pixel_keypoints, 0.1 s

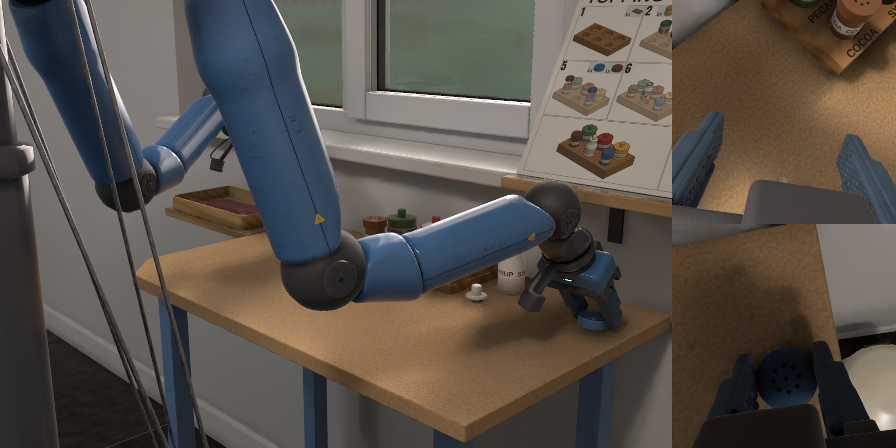R 378 127 1156, 46 65 60, 69 17 -71, 44. L -84 -65 1559, 62 78 8, -19 25 -95, 88. Base. Camera 447, -1 -97 -25

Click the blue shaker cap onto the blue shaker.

R712538491720610488753623494 L418377500 B500500500
